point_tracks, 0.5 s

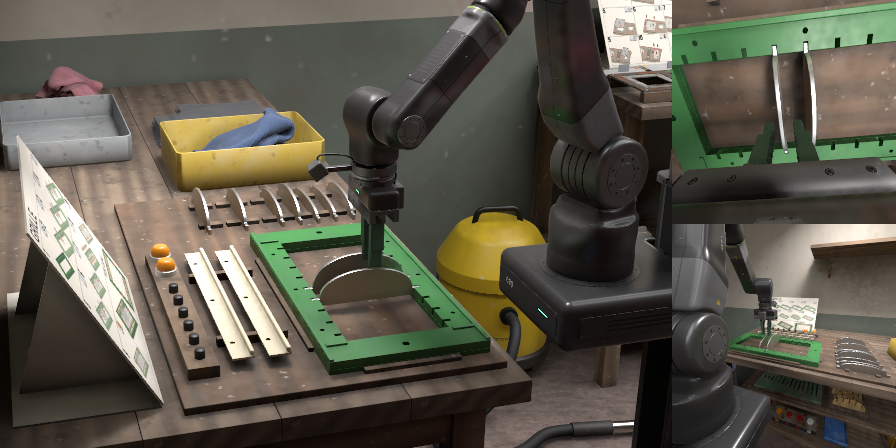R 56 48 1728, 0 93 36, -28 -35 90, 23. Base. Camera 1625, 0 -93 -36
0: (372.3, 180.5, 1.684)
1: (375.4, 259.4, 1.708)
2: (366.7, 249.0, 1.747)
base: (0.000, 0.000, 0.000)

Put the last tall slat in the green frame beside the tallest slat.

0: (331.2, 157.3, 1.746)
1: (330.8, 233.9, 1.770)
2: (331.3, 224.0, 1.810)
